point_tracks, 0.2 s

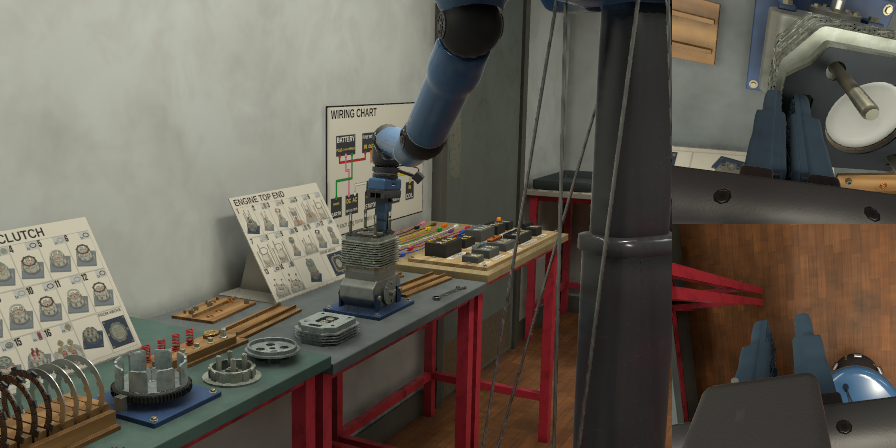R 685 -63 2095, 7 76 65, 89 25 -39, 17. L 119 5 2190, -6 99 9, -52 5 -86, 7. Base. Camera 1349, 0 -99 -17
0: (621.7, 157.8, 2.017)
1: (606.7, 195.5, 2.102)
2: (622.2, 199.2, 2.087)
10: (384.2, 178.3, 2.178)
11: (378.9, 225.3, 2.178)
12: (383.8, 224.8, 2.201)
base: (0.000, 0.000, 0.000)

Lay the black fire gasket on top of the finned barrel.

0: (621.6, 157.8, 2.018)
1: (606.6, 195.6, 2.102)
2: (622.1, 199.3, 2.088)
10: (384.2, 178.9, 2.178)
11: (377.5, 226.0, 2.171)
12: (385.1, 225.2, 2.207)
